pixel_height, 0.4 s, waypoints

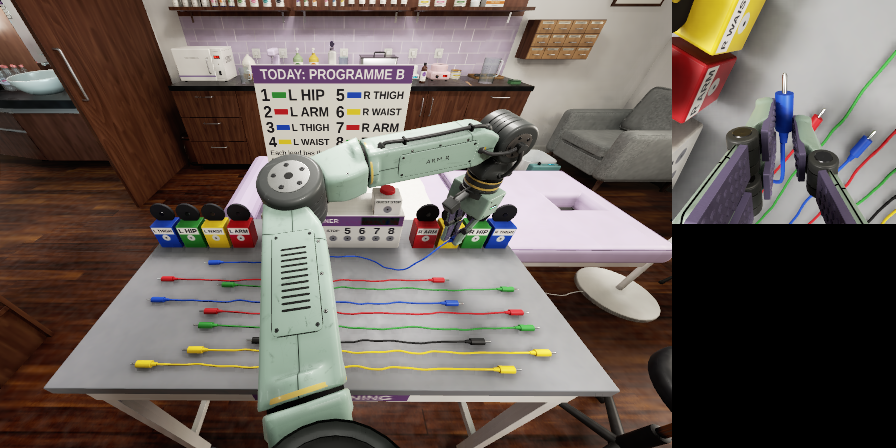R 281 393 443, 0 99 10, 50 9 -86, 11. Base. Head 0 39. Camera 512, 0 63 78, 100 0 0

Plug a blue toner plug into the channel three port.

R401235125495440497489 B500500500
